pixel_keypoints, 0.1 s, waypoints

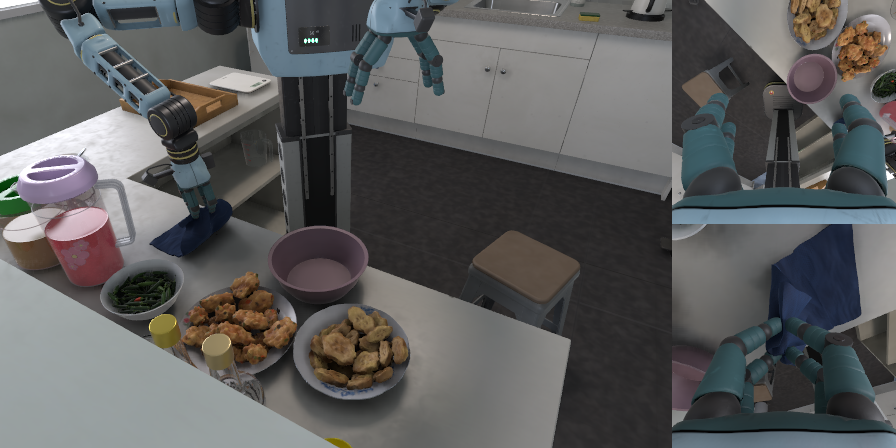R -298 -35 991, 5 75 66, -54 -54 65, 1, tips 19 -8 131, 19 9 131, -19 9 131, -19 -9 131. L 89 -209 684, 1 80 60, -96 17 -21, 112, tips 19 66 131, 19 -66 131, -19 -66 131, -19 66 131. Camera 678, -1 -80 -60

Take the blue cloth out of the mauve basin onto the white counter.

R390457517400526511398521507t500502499i500498500m500499500r500501499 L563168501516302500596289501
